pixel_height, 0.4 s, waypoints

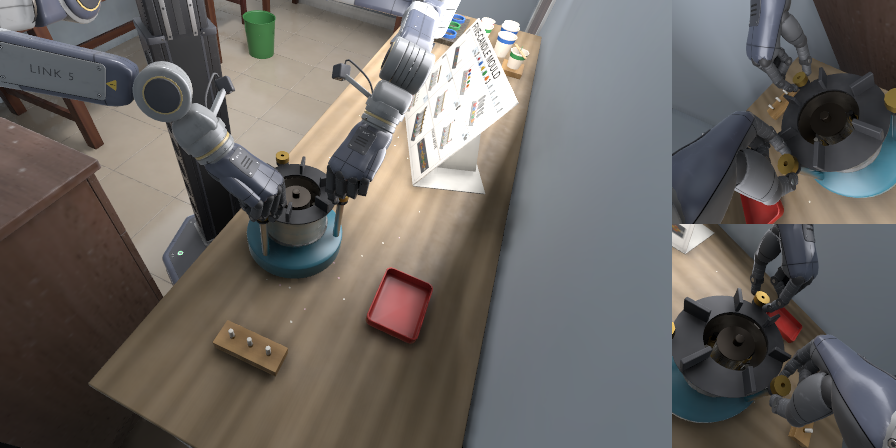R -81 482 409, -1 100 0, 96 1 -27, 11, tips 15 30 124, 15 66 125, 7 45 63, -10 42 56, -22 41 51. L 58 480 465, 0 100 0, 58 0 81, 11, tips 14 -28 124, 17 -63 126, 7 -45 63, -10 -42 57, -22 -42 51. Base. Camera 649, 8 77 63, 100 -10 0

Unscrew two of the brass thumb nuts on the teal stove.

R261212167500443499489t502519494i504479493m500500500r500500500l500500500 L341193168501442500489t506481494i501519493m500501500r500500500l501501501 B500500500
